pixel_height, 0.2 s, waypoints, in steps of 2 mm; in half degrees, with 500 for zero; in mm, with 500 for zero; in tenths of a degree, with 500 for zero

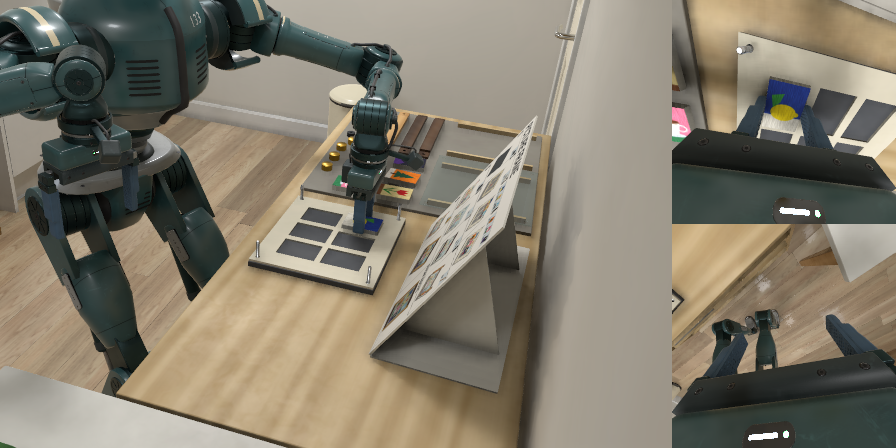R -308 529 889, 0 100 -1, -65 -1 -76, 110. L 99 675 1175, 1 100 0, -30 1 -95, 49. Base. Camera 1504, 4 51 86, 100 -7 0

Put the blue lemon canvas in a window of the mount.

R095213488 L362219414500500500515 B500500500
